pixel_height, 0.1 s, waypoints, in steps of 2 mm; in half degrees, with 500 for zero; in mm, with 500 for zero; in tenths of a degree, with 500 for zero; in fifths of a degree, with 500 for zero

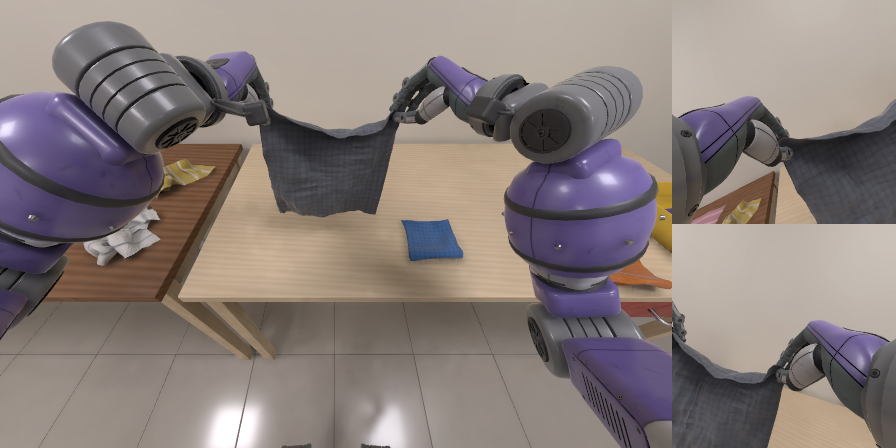R 107 158 396, -52 70 50, -2 -59 80, 0, tips 16 43 122, 21 58 124, 4 57 125, -12 55 122. L -121 159 396, 11 80 59, 0 59 -81, 0, tips 15 -38 124, 21 -53 125, 4 -54 125, -13 -49 122. Base. Head 0 48. Camera 1292, 0 74 67, 100 0 0

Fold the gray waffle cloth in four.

R398113567500499499500t500502499i500499499m500500500r500500500 L264114566t500499500i500500500m500500500r500500500 B499499500 E501499
